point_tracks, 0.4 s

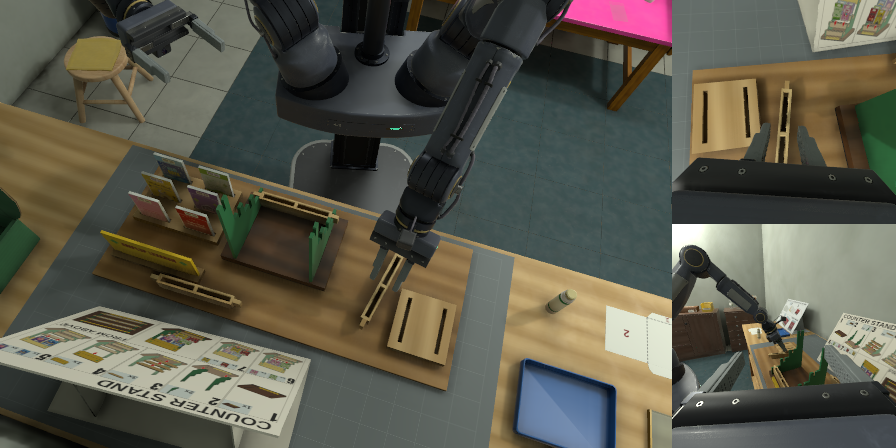R -247 -283 783, 76 62 -22, -64 61 -47, 110. L 95 102 861, -29 80 52, -87 -45 20, 36. Base. Camera 874, 5 -48 -88
0: (143.9, 20.8, 0.809)
1: (219.2, 41.4, 0.813)
2: (159.5, 74.8, 0.752)
10: (409.4, 226.4, 0.798)
11: (372.1, 270.1, 0.866)
12: (398.9, 284.2, 0.855)
base: (0.000, 0.000, 0.000)

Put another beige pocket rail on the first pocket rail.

0: (144.0, 20.8, 0.809)
1: (219.3, 41.4, 0.813)
2: (159.6, 74.7, 0.752)
10: (405.7, 234.2, 0.807)
11: (369.1, 276.9, 0.876)
12: (395.6, 290.9, 0.865)
